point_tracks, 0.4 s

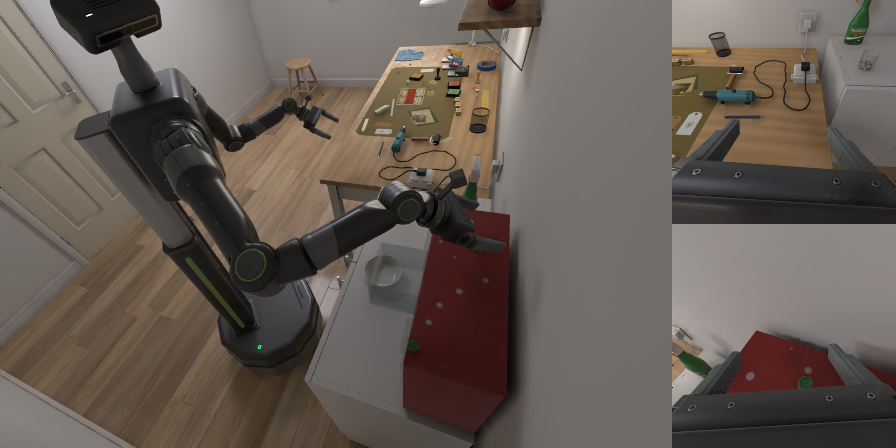R 310 1 654, 91 20 35, 12 71 -69, 110. L -16 -430 1403, 90 42 13, -29 79 -53, 110. Camera 1665, -15 -68 -72
0: (437.5, 211.4, 0.612)
1: (470.2, 202.8, 0.699)
2: (498.0, 247.2, 0.609)
10: (307.1, 114.9, 1.387)
11: (327.0, 136.6, 1.368)
12: (335.6, 118.3, 1.437)

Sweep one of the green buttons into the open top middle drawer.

0: (437.6, 216.0, 0.613)
1: (476.0, 214.7, 0.683)
2: (492.7, 244.3, 0.624)
10: (307.0, 114.9, 1.387)
11: (327.0, 136.6, 1.368)
12: (335.6, 118.3, 1.437)
